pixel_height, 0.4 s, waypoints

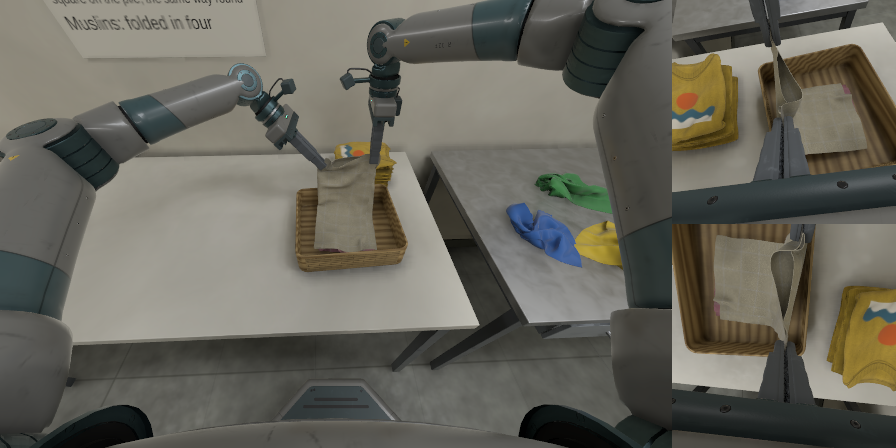R 106 367 563, 0 100 -4, 1 4 100, 2. L -43 385 564, 64 77 -4, -2 -3 -100, 2. Base. Head 0 49. Camera 575, 0 75 66, 100 0 0

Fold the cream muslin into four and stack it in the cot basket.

R373158206500500500502 L319163190500500500498 B500500500 E500499
